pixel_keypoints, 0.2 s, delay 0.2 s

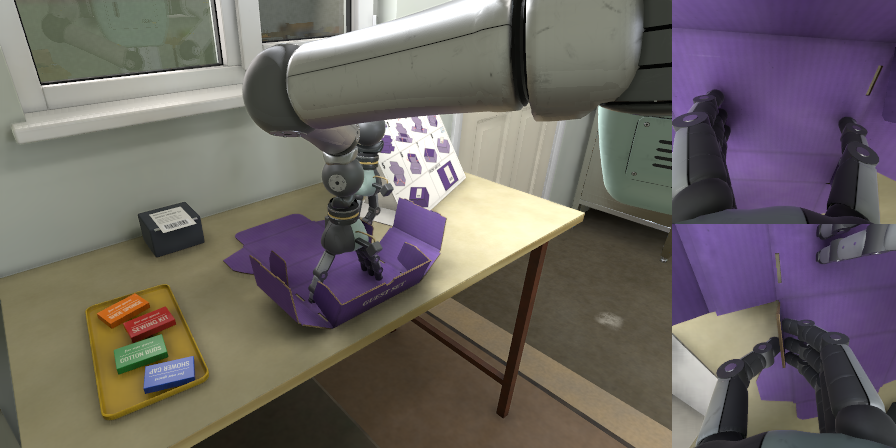R 56 9 1047, -6 94 35, -79 17 -58, 0, tips 0 -10 145, 23 6 146, 0 7 145, -23 6 147. L 17 119 913, 2 88 47, -80 29 -52, 126, tips 0 76 144, 23 -74 146, 0 -75 147, -23 -74 147. Base. Camera 544, -2 -89 -46

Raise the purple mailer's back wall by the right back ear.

R538430468532501480525503479t500509496i500496498m500497499r500494498 L508515506481609506533575502t500494502i500503502m500503500r500502501 B500500500
